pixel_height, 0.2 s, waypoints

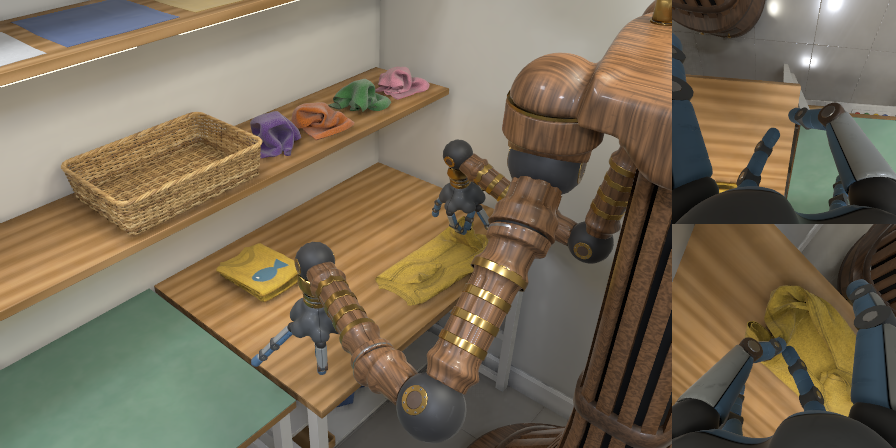R 362 1109 1641, 18 97 16, -71 24 -66, 0, tips 0 -9 179, 116 0 177, 0 9 180, -115 0 177. L -65 1077 1065, 0 100 0, 11 0 -99, 26, tips 0 23 179, 146 0 157, 0 -23 179, -146 0 158. Base. Camera 1196, -2 55 83, 100 3 0

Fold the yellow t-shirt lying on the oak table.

R462227090501500499500t500532475i501500500m500453459r500500500 L320359119500500500499t500501500i500500500m500500501r501500500 B500500500
